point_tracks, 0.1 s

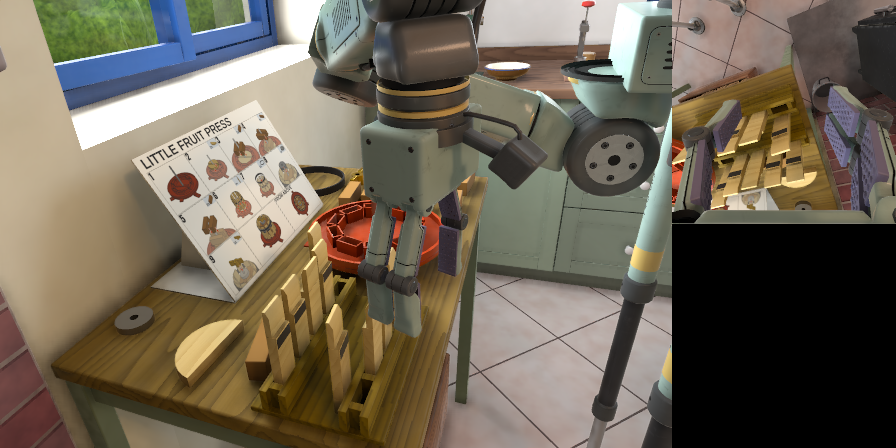R 75 51 410, 9 87 48, -65 42 -63, 77. Base. Camera 1259, -7 -89 -46
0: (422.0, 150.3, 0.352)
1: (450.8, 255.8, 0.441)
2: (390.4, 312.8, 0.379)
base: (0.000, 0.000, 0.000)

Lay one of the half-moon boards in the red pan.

0: (366.7, 147.2, 0.372)
1: (408.6, 251.8, 0.454)
2: (336.7, 295.0, 0.408)
